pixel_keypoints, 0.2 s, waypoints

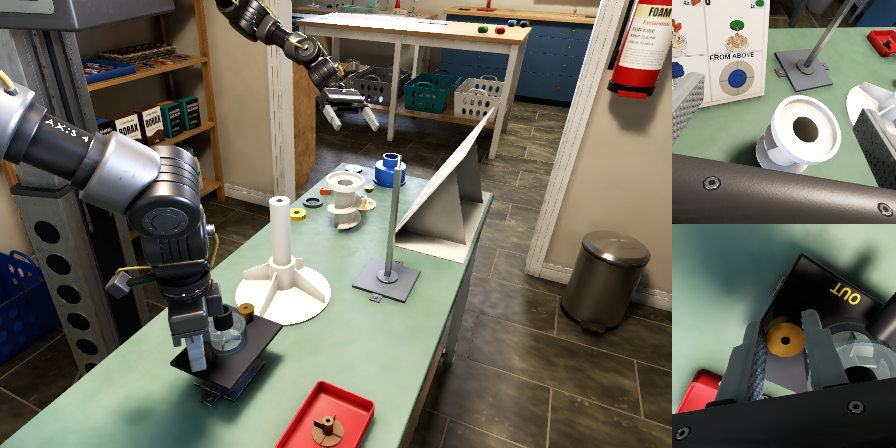R -206 192 671, -3 86 51, -31 -49 81, 27. L 53 -256 1172, 41 78 -48, -83 10 -54, 110. Base. Camera 1356, 2 -86 -51

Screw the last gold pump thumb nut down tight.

R350595502359707503363675500 L500307500 B500500500
